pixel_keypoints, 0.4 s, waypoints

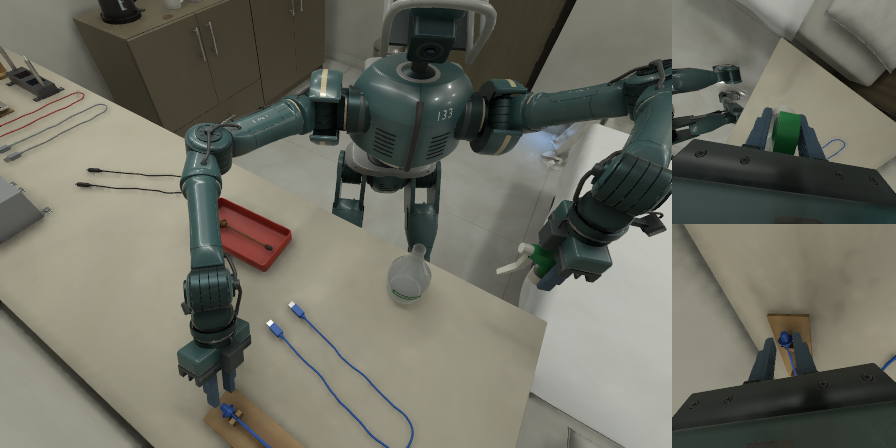R -198 289 592, -5 92 38, 50 -31 81, 24. L 350 83 576, -2 63 78, -23 76 -61, 33. Base. Camera 704, 3 -63 -77

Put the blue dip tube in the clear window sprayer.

R379687519375781518395753517 L747506500706579518705563483 B500500500
